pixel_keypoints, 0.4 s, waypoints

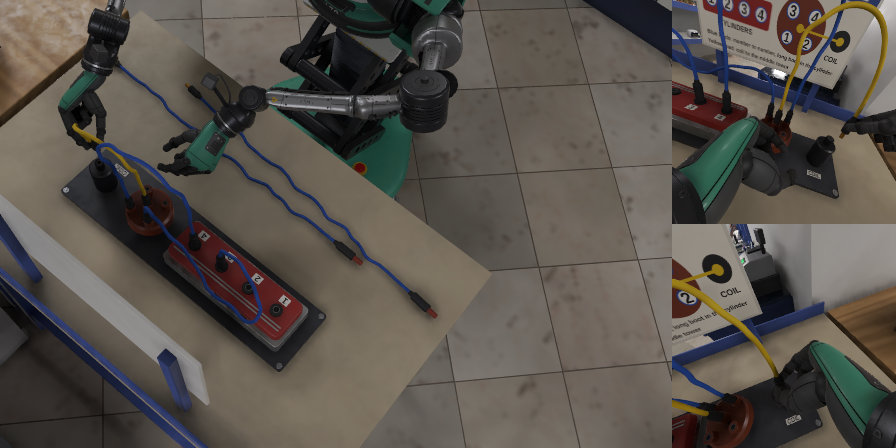R -473 -162 1560, 25 87 42, -95 30 -5, 2, tips 15 36 123, 16 62 125, 7 46 62, -10 43 55, -22 42 50. L -344 -136 1618, -83 11 54, 15 -90 41, 15, tips 15 -26 124, 15 -69 126, 6 -43 74, -10 -40 66, -21 -39 60. Base. Camera 1559, 10 -40 -91

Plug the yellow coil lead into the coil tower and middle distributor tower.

R241293500262382497253384496t501511496i502488496m500500500r500500500l500500500 L371390510332384512327402514t500500500i500500500m500500500r500500499l500500500
